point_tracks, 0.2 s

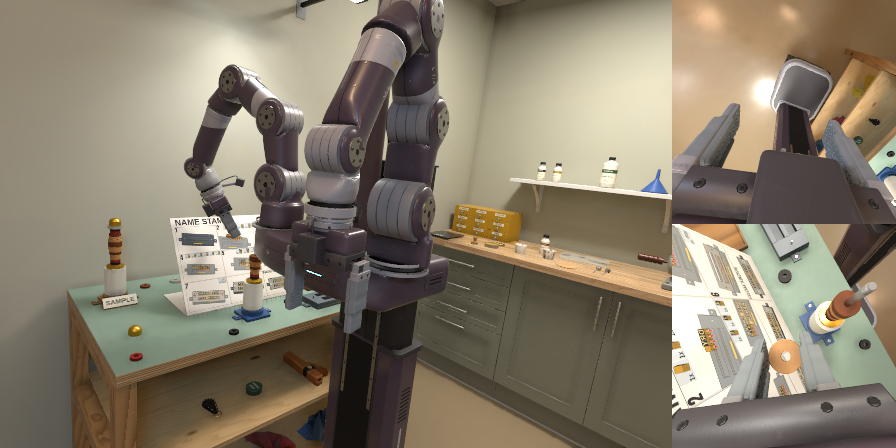R -318 25 1182, 38 87 32, 43 15 -89, 35. L -20 122 538, -9 98 18, -81 -18 56, 94. Base. Camera 1363, 10 -98 -18
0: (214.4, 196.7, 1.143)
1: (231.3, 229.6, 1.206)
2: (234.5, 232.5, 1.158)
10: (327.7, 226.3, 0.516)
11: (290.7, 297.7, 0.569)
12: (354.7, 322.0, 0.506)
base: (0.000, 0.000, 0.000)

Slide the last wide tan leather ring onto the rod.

0: (215.5, 196.7, 1.140)
1: (232.4, 230.0, 1.200)
2: (235.2, 232.4, 1.160)
10: (329.5, 225.5, 0.518)
11: (292.3, 296.8, 0.571)
12: (356.3, 320.9, 0.508)
